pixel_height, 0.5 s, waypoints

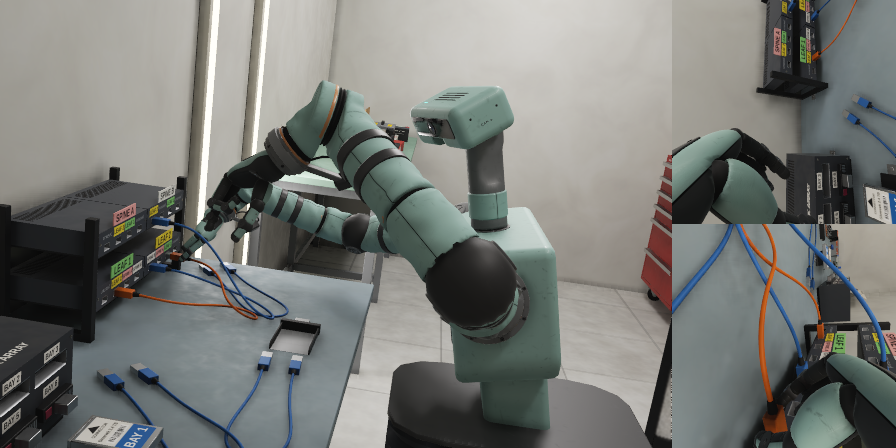R -278 491 1589, -58 81 8, -14 0 -99, 17, tips 13 19 104, 13 60 105, 6 37 62. L -117 247 936, -33 87 -37, 74 0 -67, 26, tips 13 -13 105, 13 -66 106, 5 -37 62. Base. Camera 561, 3 23 97, 99 -11 0

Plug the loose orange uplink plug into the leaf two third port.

R191257066500500500487t500511500i501488500m500500500 L223227314500500500499t500499500i500500500m500500500 B500500500
